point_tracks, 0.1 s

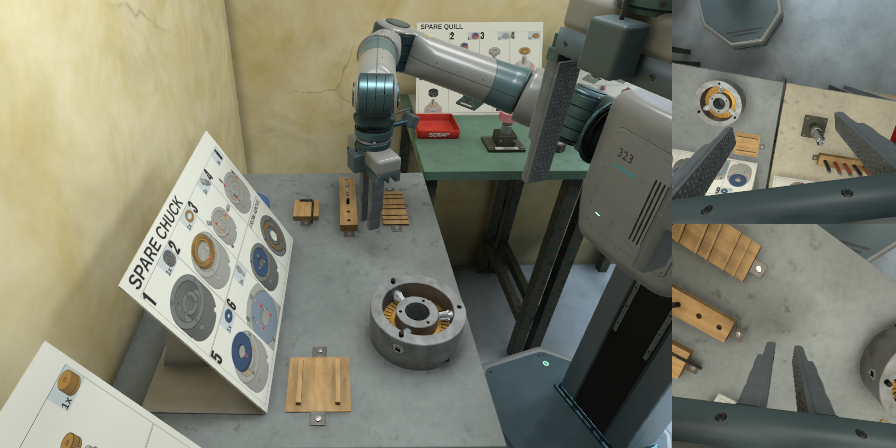R 68 -10 947, 0 81 59, 40 54 -74, 23. L 222 -15 413, 0 80 59, 32 56 -76, 128. Base. Camera 648, 0 -80 -59
0: (371.2, 165.6, 0.876)
1: (364.0, 212.3, 0.963)
2: (373.5, 223.5, 0.931)
10: (638.3, 70.1, 0.342)
11: (657.5, 257.4, 0.356)
12: (532.8, 166.4, 0.469)
base: (0.000, 0.000, 0.000)

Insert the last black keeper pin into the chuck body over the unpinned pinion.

0: (361.5, 149.4, 0.939)
1: (356.2, 194.2, 1.027)
2: (363.7, 204.5, 0.994)
10: (638.5, 70.3, 0.342)
11: (657.8, 257.6, 0.356)
12: (533.0, 166.7, 0.469)
